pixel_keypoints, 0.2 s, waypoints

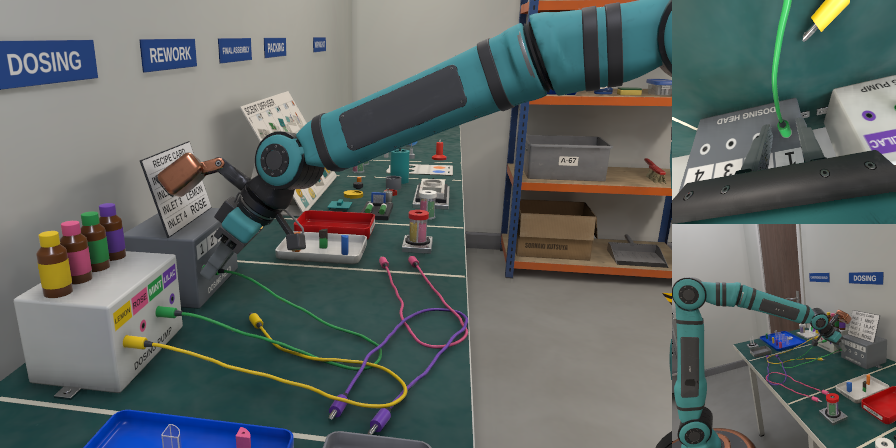R -198 69 947, -58 73 35, -19 30 -93, 34. Camera 422, -1 -95 -31

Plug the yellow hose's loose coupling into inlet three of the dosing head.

R421471491388544493375561493
